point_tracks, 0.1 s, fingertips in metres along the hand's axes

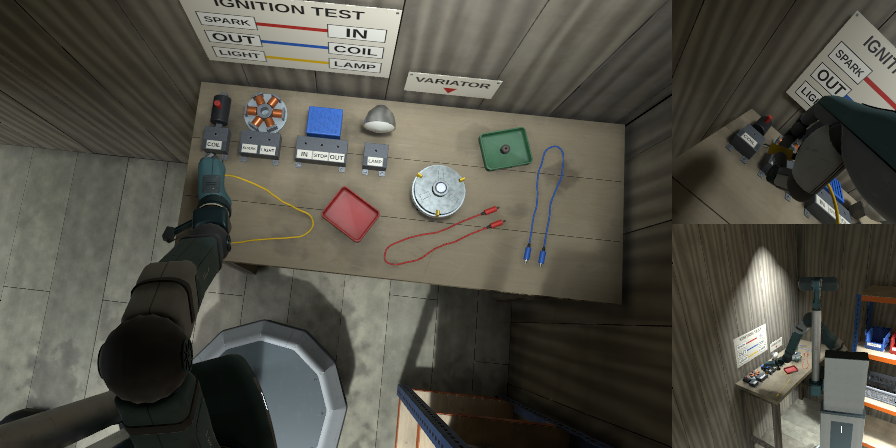R -255 -106 1134, -6 -15 99, 0 -99 -15, 1, tips 18 33 107, 19 55 109, 6 45 62. Base. Camera 1222, -1 -17 -98
0: (205.2, 176.6, 1.015)
1: (215.3, 178.2, 1.135)
2: (214.9, 168.1, 1.132)
3 thumb: (0.018, 0.033, 0.107)
4 index: (0.019, 0.055, 0.109)
5 middle: (0.006, 0.045, 0.062)
base: (0.000, 0.000, 0.000)

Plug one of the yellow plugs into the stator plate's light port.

0: (206.1, 168.2, 1.015)
1: (225.5, 167.2, 1.134)
2: (223.4, 157.9, 1.131)
3 thumb: (0.020, 0.054, 0.093)
4 index: (0.025, 0.032, 0.090)
